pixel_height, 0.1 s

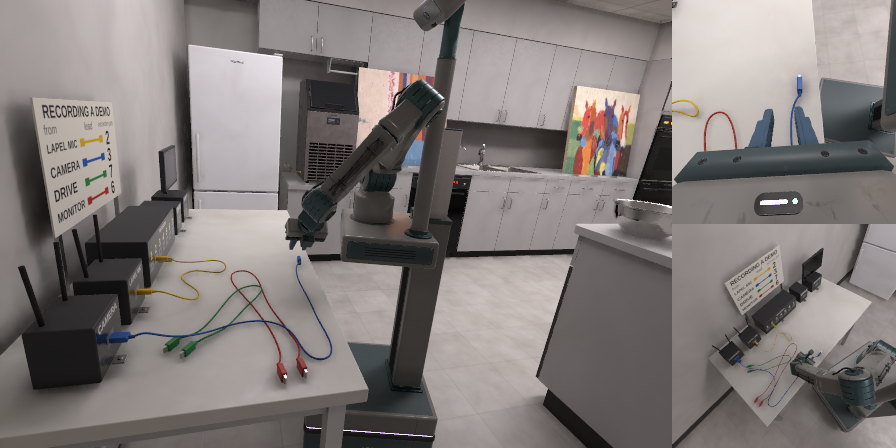R -83 371 963, -27 74 62, 95 9 31, 27. Base. Camera 470, 2 29 96, 100 -8 0

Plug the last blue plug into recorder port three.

R302247081503510492500 B500500500
